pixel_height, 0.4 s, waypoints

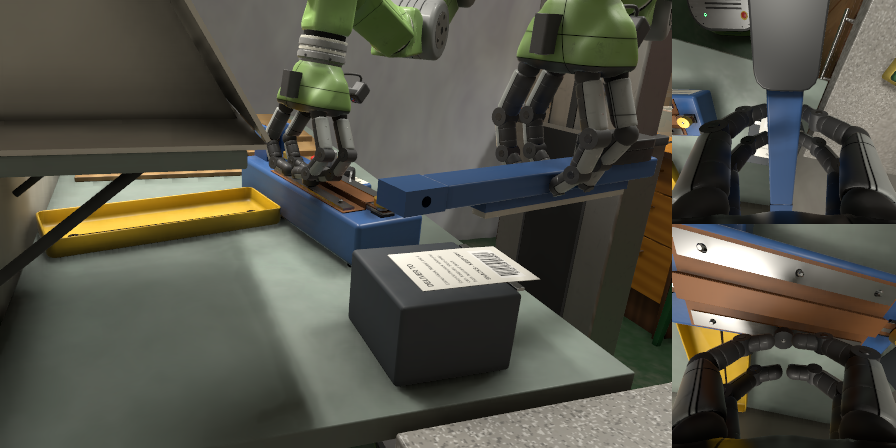R -34 215 734, -12 99 -12, 71 0 -71, 16, tips 19 -16 130, 18 16 131, -18 10 128, -18 -10 128. L 203 132 518, 0 100 0, 52 0 -86, 29, tips 18 22 146, 18 -23 146, -18 -23 146, -18 22 146. Base. Camera 292, 2 35 94, 100 -5 0

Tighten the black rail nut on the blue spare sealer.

R297177075500612500485t500502499i500494498m500500500r500500500 L551170161500500500485t500467483i501546472m501546472r501454471
